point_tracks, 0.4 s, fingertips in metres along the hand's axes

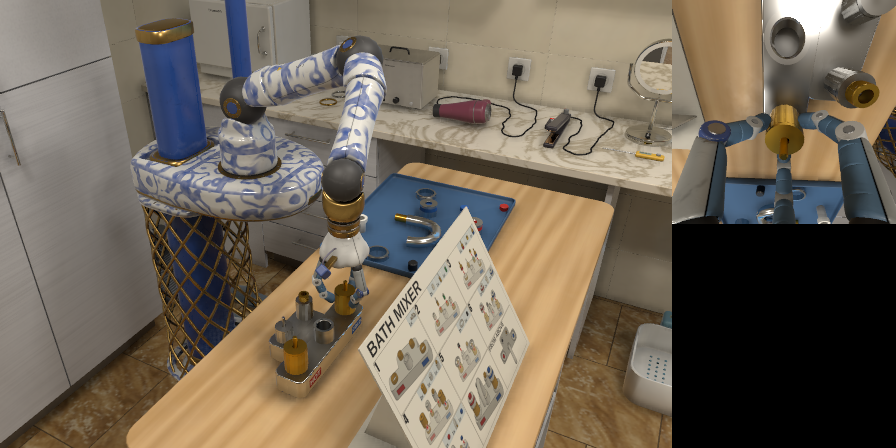R 18 138 1192, 2 85 52, -57 -42 71, 35, tips 0 -25 145, 23 13 146, -22 13 146. Base. Camera 810, -2 -86 -52
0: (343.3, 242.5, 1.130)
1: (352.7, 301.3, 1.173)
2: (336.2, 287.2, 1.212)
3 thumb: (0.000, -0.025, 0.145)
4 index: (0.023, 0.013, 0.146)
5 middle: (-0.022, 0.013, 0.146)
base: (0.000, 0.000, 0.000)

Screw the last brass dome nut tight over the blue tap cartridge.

0: (343.4, 241.8, 1.129)
1: (351.0, 298.7, 1.177)
2: (337.9, 288.3, 1.206)
3 thumb: (0.000, -0.024, 0.145)
4 index: (0.022, 0.013, 0.146)
5 middle: (-0.021, 0.013, 0.146)
